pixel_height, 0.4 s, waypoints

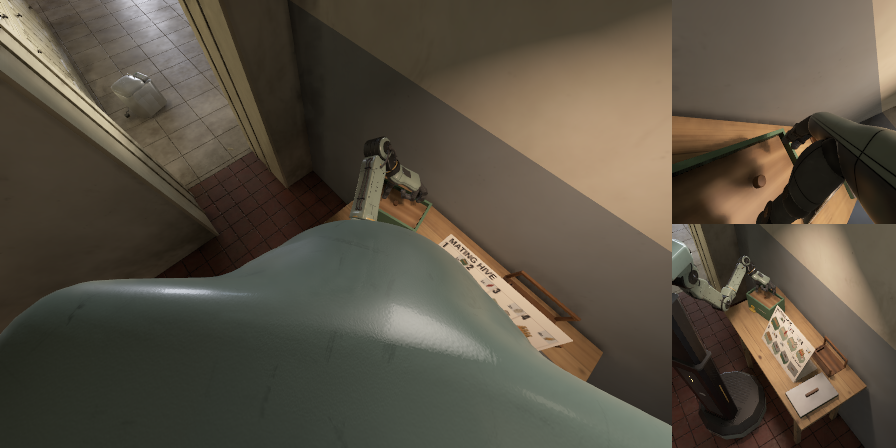R 261 771 461, 3 98 -18, 99 -4 -9, 111, tips 19 -8 148, 31 121 150, 8 123 150, -13 48 80. Base. Camera 966, 0 91 40, 100 0 0

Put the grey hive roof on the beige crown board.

R420202223503505499467t500518500i500483500m500483500r500500500 B500500500
